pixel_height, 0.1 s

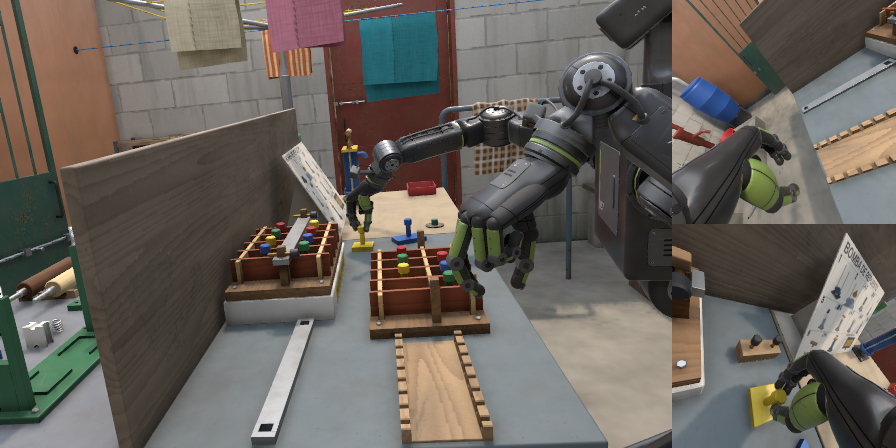R 36 370 1464, 0 100 0, -65 0 76, 17, tips 15 28 125, 24 61 125, 6 60 126, -10 40 66, -22 39 60. L 160 222 579, 0 100 1, 99 -1 10, 33, tips 15 -23 125, 23 -71 126, 7 -71 125, -10 -40 66, -22 -39 59. Base. Camera 436, -2 24 97, 100 9 0

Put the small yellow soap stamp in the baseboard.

R360225066500500500484t500509498i500499500m500495499r500500499l501500499 L495279214500500500501t500500500i500500500m500500500r500500500l501499499 B500500500
